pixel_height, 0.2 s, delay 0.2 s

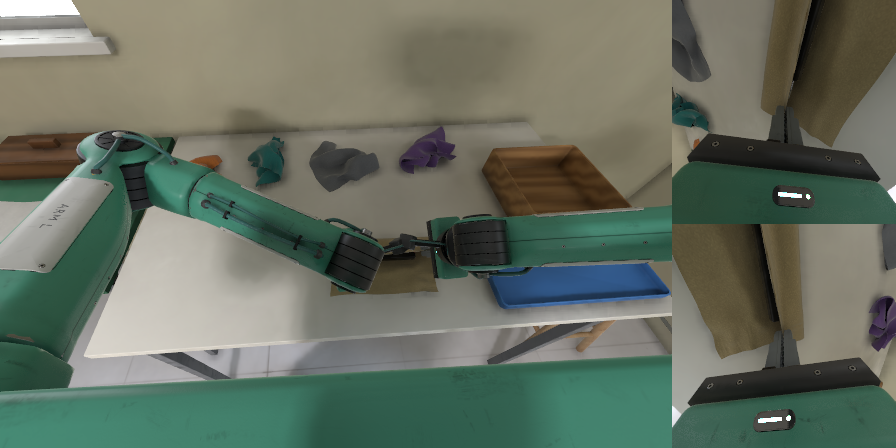R 202 534 328, -6 87 48, -9 -49 87, 2. L 14 538 312, -6 85 52, 9 53 -84, 2. Head -3 53. Camera 572, 0 80 60, 100 0 0

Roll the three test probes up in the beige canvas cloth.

R428250049489500498532 L342258045488500499532
